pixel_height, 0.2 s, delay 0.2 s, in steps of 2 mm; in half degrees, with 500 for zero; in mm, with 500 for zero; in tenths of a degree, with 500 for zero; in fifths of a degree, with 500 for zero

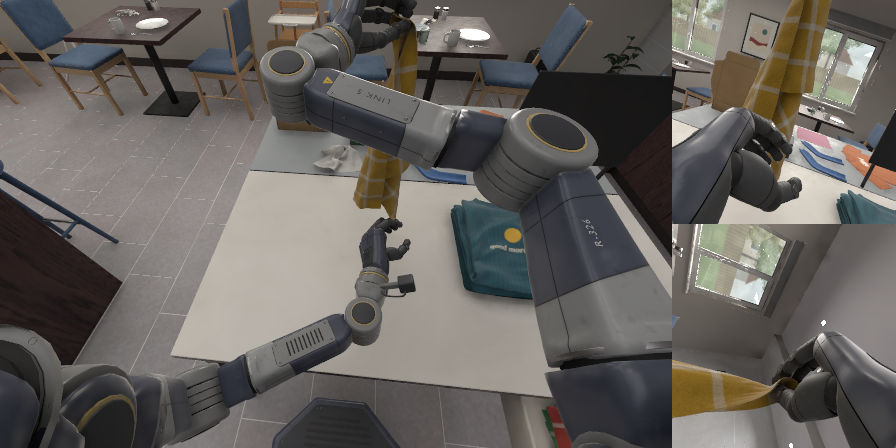R 107 156 526, 95 8 31, -25 -42 87, 0, tips 16 46 121, 22 57 125, 4 54 124, -13 51 121, -28 53 109. L 152 531 383, 71 39 59, 45 38 -80, 28, tips 15 -25 124, 21 -68 125, 4 -68 125, -12 -69 121, -28 -71 110. Base. Head 5 52. Camera 1583, 0 79 61, 100 0 0

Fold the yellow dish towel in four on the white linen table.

R398023714500504500500t502512494i499489496m500496498r500500500l500501500 L400234526496493497499t500500500i500500500m500499499r500500500l500500500 B500500500
